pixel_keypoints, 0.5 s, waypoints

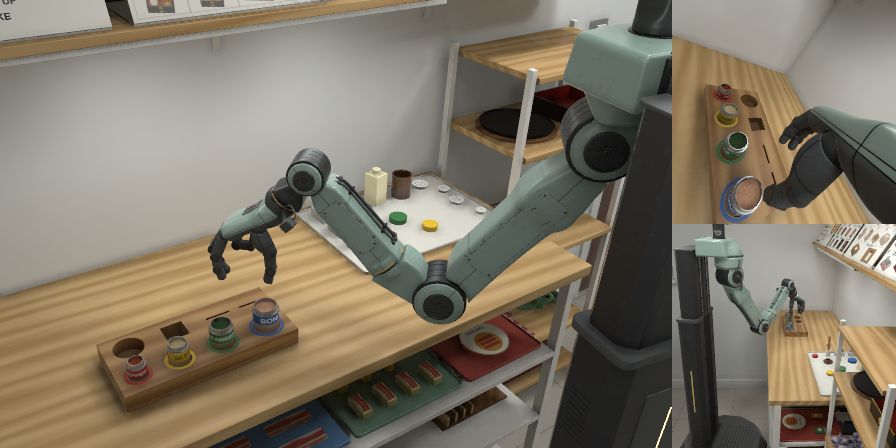R -179 96 1345, -3 86 51, -98 -14 18, 73, tips 20 10 149, 31 102 150, 9 102 150, -13 48 79. Base. Camera 928, 2 -86 -51

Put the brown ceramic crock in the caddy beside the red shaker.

R444451568467533561424518569i500500500m500499500r500500499 B500500500
